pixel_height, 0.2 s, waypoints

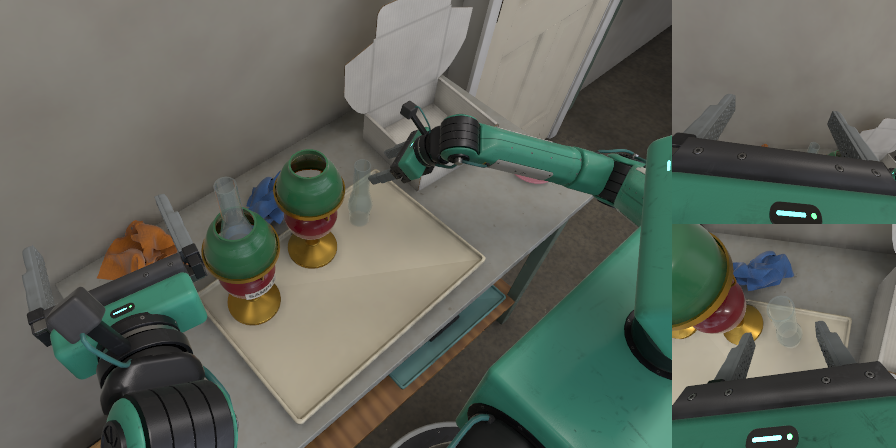R 107 873 773, -61 73 32, 46 -1 89, 72. L -213 410 278, -48 7 88, 88 -2 48, 110. Base. Camera 1101, 0 82 58, 100 -1 0

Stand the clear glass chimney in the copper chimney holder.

R381166224 L102234690 B500500500
